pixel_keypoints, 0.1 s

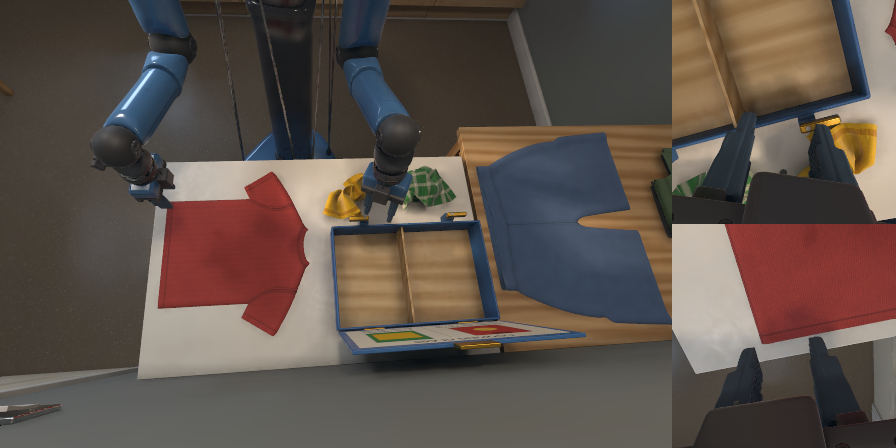R -411 -69 825, -7 31 95, 3 95 -31, 40. L 102 -30 799, -5 58 81, -92 -34 19, 45. Base. Camera 947, 7 -31 -95

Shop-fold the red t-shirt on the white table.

R307423506 L538432507518473512542490510
